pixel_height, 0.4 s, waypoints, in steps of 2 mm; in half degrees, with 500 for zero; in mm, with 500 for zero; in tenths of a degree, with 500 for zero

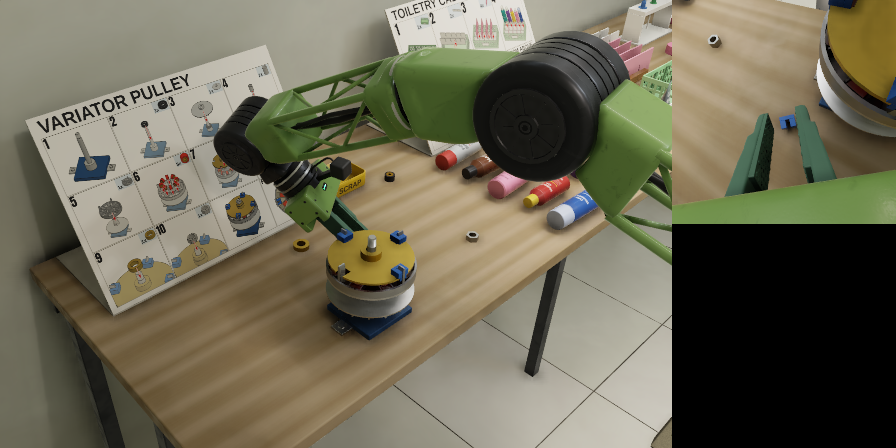R 44 650 867, 68 72 -12, -17 0 -99, 25. Base. Camera 1495, 0 58 82, 100 0 0

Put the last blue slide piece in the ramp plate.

R367257408500496498500 B500500500
